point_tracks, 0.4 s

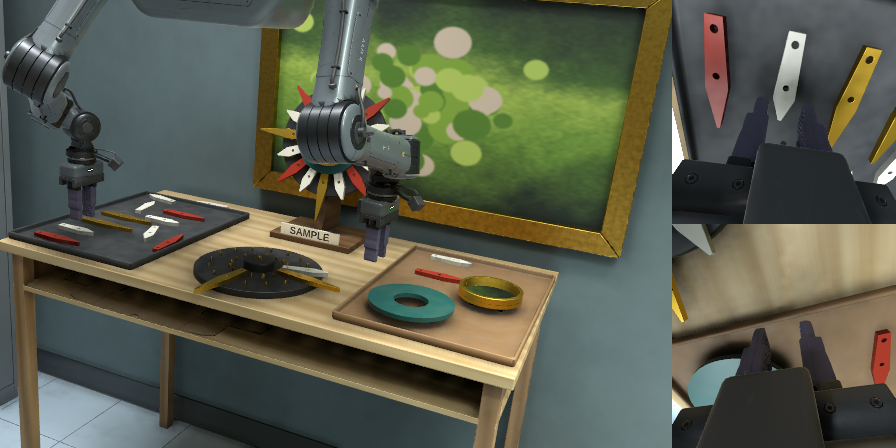R 84 62 1517, -9 95 29, 48 -21 85, 31. L -598 -26 1671, -9 96 28, 40 -23 89, 31. Base. Camera 1358, 9 -95 -28
0: (380.4, 198.0, 1.482)
1: (368.9, 255.0, 1.495)
2: (379.2, 249.1, 1.539)
10: (80.8, 162.1, 1.637)
11: (89.3, 209.6, 1.694)
12: (73.7, 214.3, 1.648)
base: (0.000, 0.000, 0.000)

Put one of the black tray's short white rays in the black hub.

0: (426.0, 197.9, 1.520)
1: (415.2, 253.7, 1.532)
2: (423.1, 247.8, 1.576)
10: (80.9, 162.1, 1.637)
11: (89.4, 209.6, 1.694)
12: (73.7, 214.3, 1.648)
